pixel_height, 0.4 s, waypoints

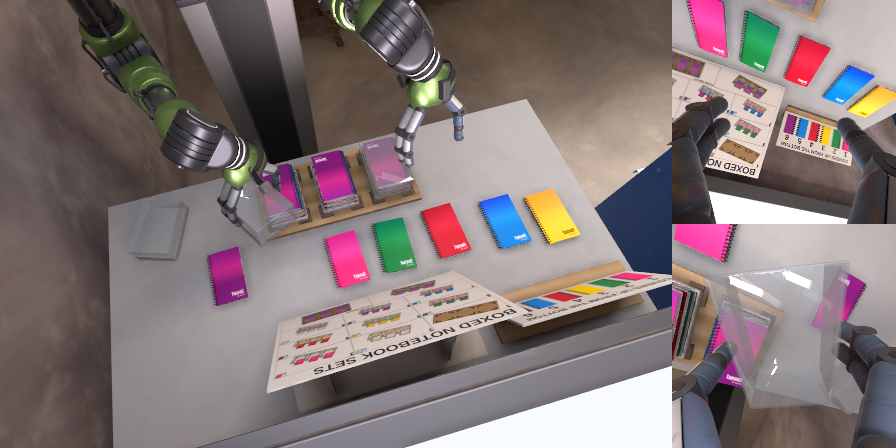R -211 706 367, -4 98 -18, -70 -15 -70, 94, tips 0 -56 146, 12 55 147, -12 55 147. L 150 621 435, 13 88 -45, 87 12 48, 107, tips 0 62 145, 12 -62 147, -12 -62 147. Base. Camera 881, -5 91 40, 100 6 0

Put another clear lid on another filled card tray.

R272173154519558491485t500512501i500491500m500489501 L431144260501500500500t500500500i500500500m500500500 B500500500
